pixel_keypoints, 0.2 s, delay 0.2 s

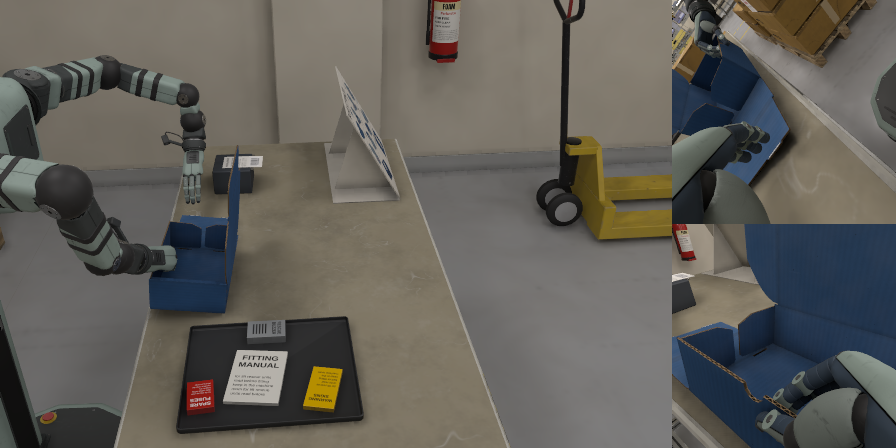R -406 82 1653, -29 21 93, 94 -10 32, 0, tips 18 36 103, 17 46 104, 7 45 105, -10 40 101. L -403 -87 2013, 0 87 50, -9 -49 86, 81, tips 13 29 92, 18 -107 92, 3 -108 93, -11 -108 90. Base. Camera 975, -1 -86 -50

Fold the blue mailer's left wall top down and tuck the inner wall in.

R337529496323541494332541494t501535476i500480489m497487493r501496498 L353415504359460504356486504t499500500i500500500m500500500r500500500 B500500500
